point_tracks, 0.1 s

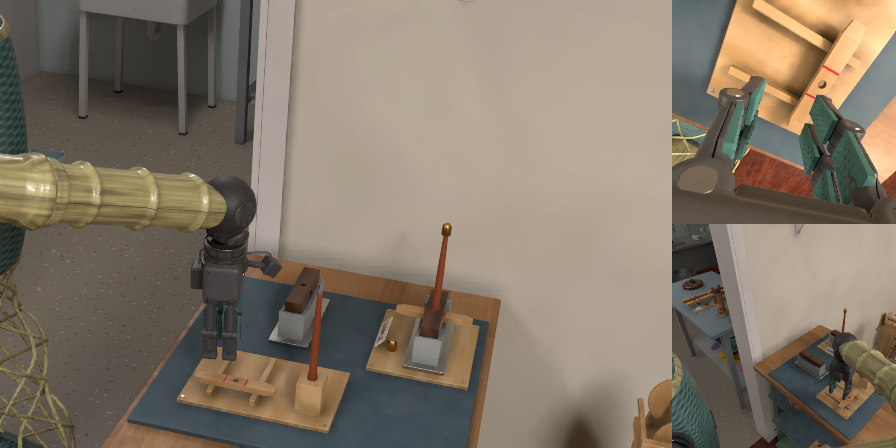R -177 179 1594, -8 89 44, -3 44 -90, 44. Camera 959, 8 -90 -43
0: (223.5, 270.5, 1.541)
1: (223.8, 327.0, 1.623)
2: (218.4, 349.3, 1.565)

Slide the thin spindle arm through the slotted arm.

0: (214.3, 280.7, 1.528)
1: (217.5, 337.6, 1.609)
2: (206.5, 359.8, 1.552)
